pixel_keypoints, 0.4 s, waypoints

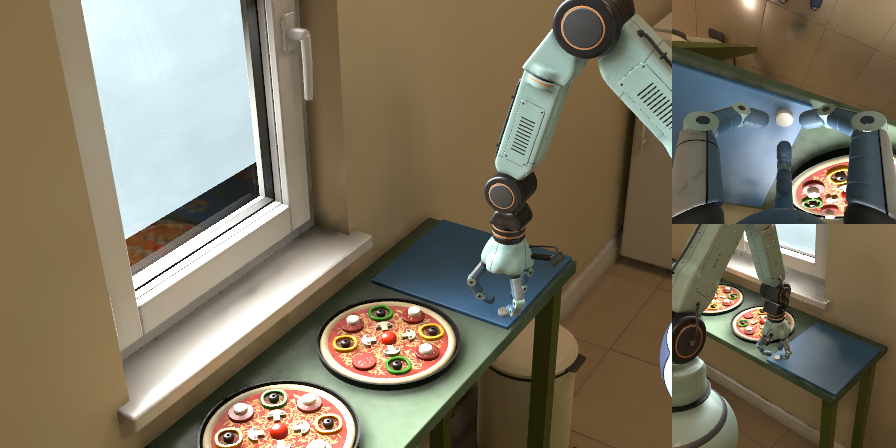R 321 152 1839, 5 86 50, -73 37 -57, 38, tips 0 -27 132, 23 13 132, -23 14 132. Base. Camera 1097, -5 -87 -50

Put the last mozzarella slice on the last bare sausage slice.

R669550505674621504658638507t500506500i496498500m504498500 B500500500
